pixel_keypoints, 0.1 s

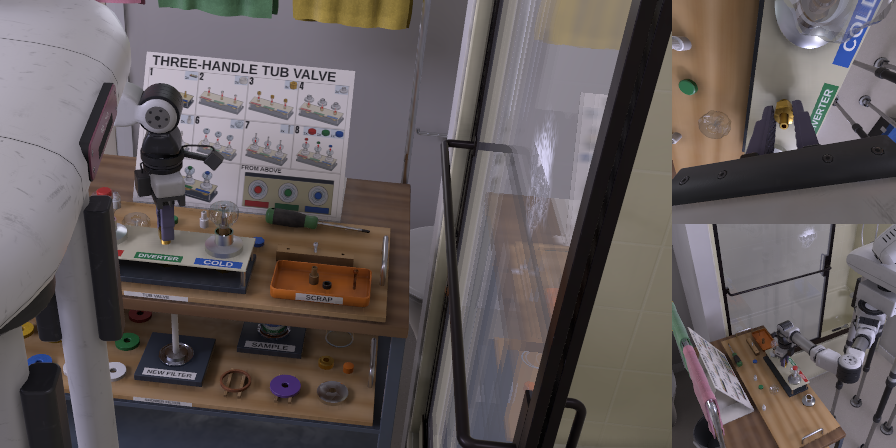R -292 8 1425, -7 85 52, 38 51 -77, 21. Base. Camera 1700, 7 -85 -52

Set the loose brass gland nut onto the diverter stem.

R328416504333501502327517503 B500500500
